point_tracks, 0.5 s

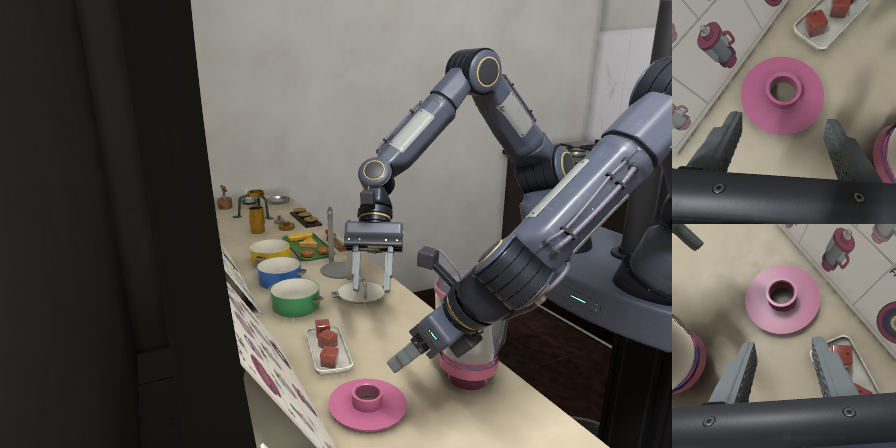R 67 115 935, -7 93 -35, -99 -2 15, 47. L 116 196 761, -46 60 65, 67 -25 70, 70. Base. Camera 572, -3 -95 -31
0: (373.5, 224.6, 0.978)
1: (388.5, 284.8, 0.930)
2: (352.9, 283.4, 0.940)
10: (459.6, 312.7, 0.682)
11: (426.9, 338.7, 0.792)
12: (393.6, 363.8, 0.729)
base: (0.000, 0.000, 0.000)

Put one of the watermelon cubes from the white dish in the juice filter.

0: (345.6, 263.7, 1.015)
1: (352.0, 323.9, 0.964)
2: (321.5, 320.3, 0.981)
10: (459.5, 312.6, 0.682)
11: (426.9, 338.6, 0.792)
12: (393.5, 363.7, 0.729)
